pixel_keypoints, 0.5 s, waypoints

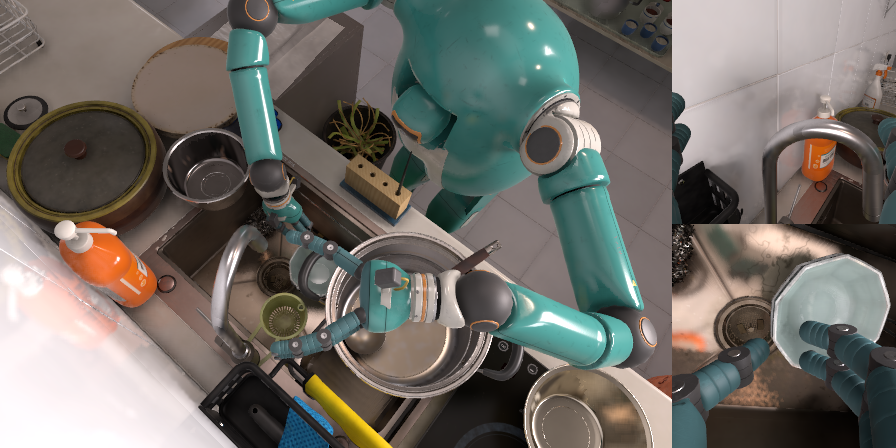R -105 22 1147, 13 51 85, 92 25 -29, 20, tips 0 -19 146, 12 19 147, -12 18 147. L -56 84 597, -100 -4 6, 6 -89 46, 126, tips 0 75 145, 12 -74 147, -12 -74 147. Base. Camera 1228, 4 -42 -91

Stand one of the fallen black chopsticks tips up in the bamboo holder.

R447508571450539566465549564t500500500i500500500m500500500 L550605499 B500500500
